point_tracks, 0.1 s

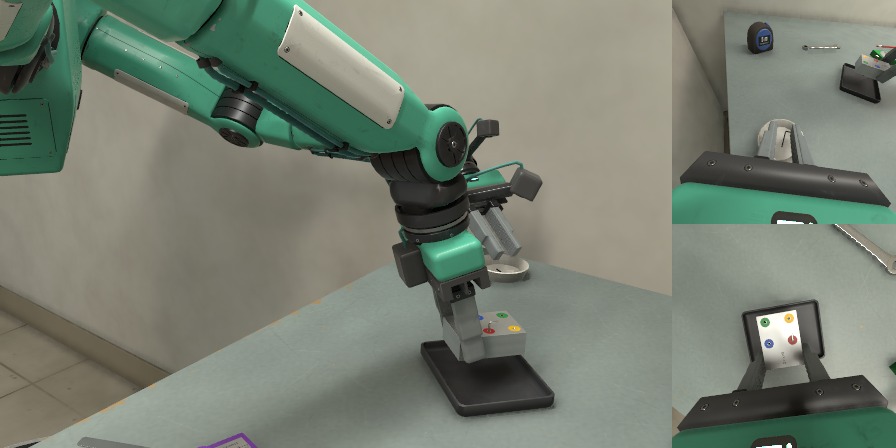R 128 112 749, 26 89 36, 20 32 -93, 50. L 232 33 1018, 39 76 -52, -88 15 -44, 20. Camera 408, 0 -94 -33
0: (436.3, 228.3, 0.705)
1: (449.1, 318.6, 0.781)
2: (473.8, 350.0, 0.717)
10: (461.2, 182.8, 1.080)
11: (491.2, 248.9, 1.009)
12: (513.9, 244.2, 1.026)

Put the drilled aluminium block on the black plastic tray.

0: (435.9, 227.5, 0.705)
1: (450.7, 319.8, 0.776)
2: (471.8, 346.7, 0.721)
10: (461.0, 182.7, 1.080)
11: (491.1, 248.8, 1.009)
12: (513.8, 244.1, 1.027)
